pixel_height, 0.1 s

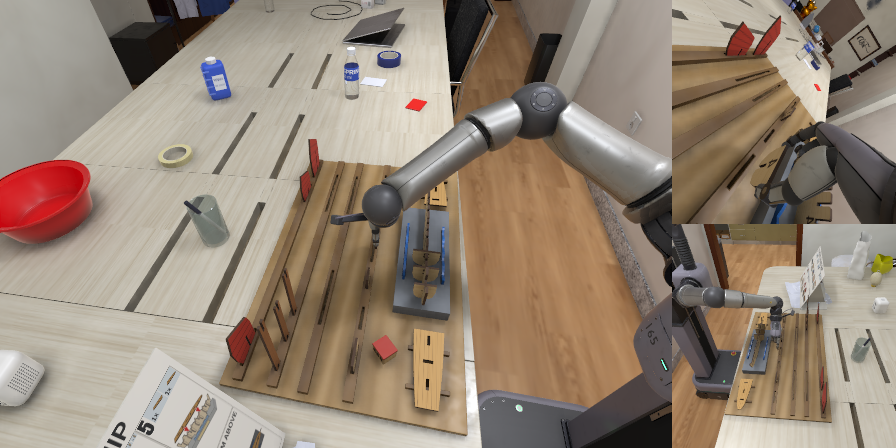R 65 611 551, 0 100 0, 19 0 98, 37, tips 13 6 104, 12 74 105, 5 38 53, -8 34 48. Base. Camera 711, -4 73 69, 100 5 0

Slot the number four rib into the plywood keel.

R381226117500487500485t500512500i501489500m500500501r500501499
